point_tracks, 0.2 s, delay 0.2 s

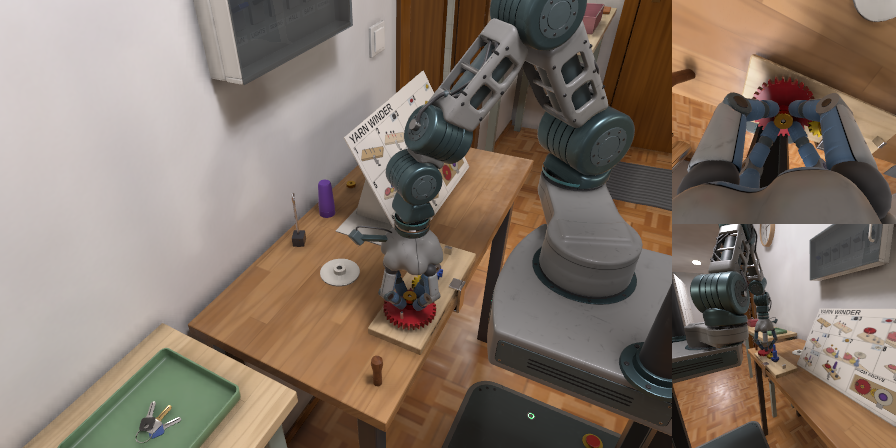R 140 135 931, 7 80 60, 81 -39 43, 25, tips 0 -22 156, 22 0 157, 0 21 157, -21 0 158. Base. Camera 1500, -7 -80 -60
0: (410.6, 245.2, 0.860)
1: (400.4, 299.9, 0.922)
2: (418.1, 289.1, 0.941)
3: (0.000, -0.022, 0.156)
4: (0.022, 0.000, 0.157)
5: (0.000, 0.021, 0.157)
6: (-0.021, 0.000, 0.158)
base: (0.000, 0.000, 0.000)

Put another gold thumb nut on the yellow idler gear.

0: (410.5, 239.4, 0.853)
1: (399.7, 295.2, 0.914)
2: (418.6, 283.9, 0.935)
3: (0.000, -0.023, 0.156)
4: (0.024, 0.000, 0.157)
5: (0.000, 0.024, 0.157)
6: (-0.024, 0.000, 0.158)
